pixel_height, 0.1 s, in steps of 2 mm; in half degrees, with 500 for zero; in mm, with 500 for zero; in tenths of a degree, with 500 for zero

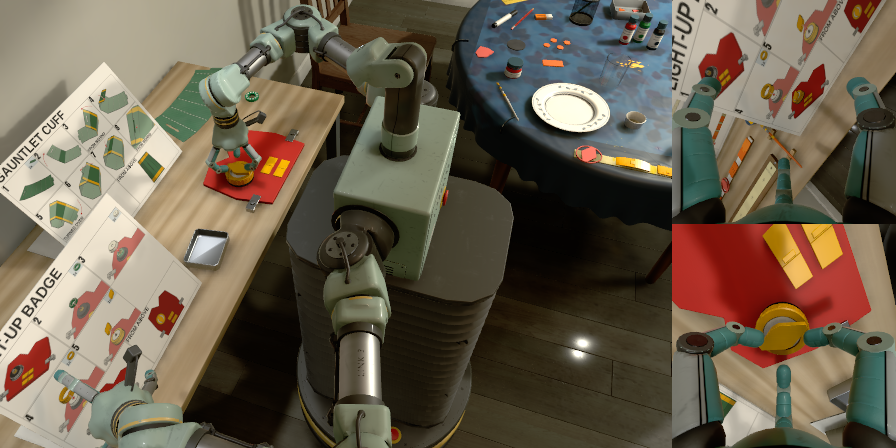R -270 1018 1004, 0 100 0, 8 0 -100, 48, tips 0 -32 133, 28 16 133, -28 16 133. L -395 891 338, -61 66 44, 73 24 64, 142, tips 0 82 147, 71 -41 147, -71 -41 147. Base. Camera 1876, -1 78 62, 100 1 0

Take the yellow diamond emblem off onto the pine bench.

R236164429500552500501t500500500i500500500m500500500 L103400493500500500500 B500500500
